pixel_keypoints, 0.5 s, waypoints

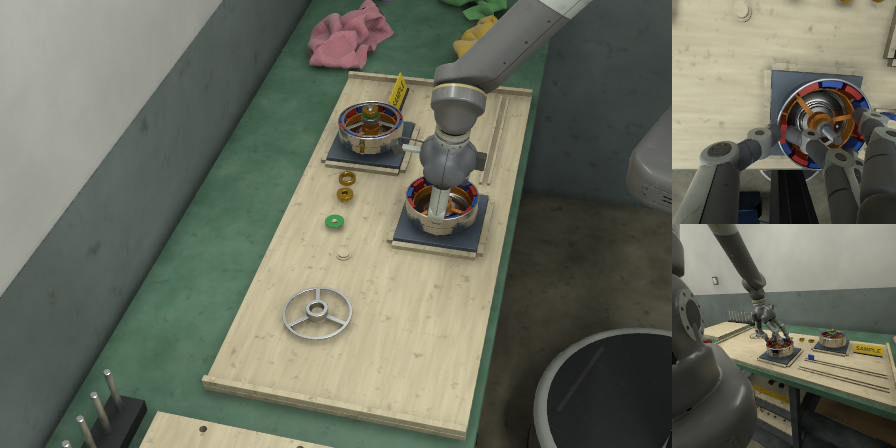R 191 -28 1616, -3 67 74, 25 -71 66, 2, tips 0 -15 175, 30 95 176, 0 10 177, -30 94 176. Camera 1174, -6 -74 -67

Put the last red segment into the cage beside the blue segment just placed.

R610407500600485498602468502t500495499i500500500m500505500r500500500
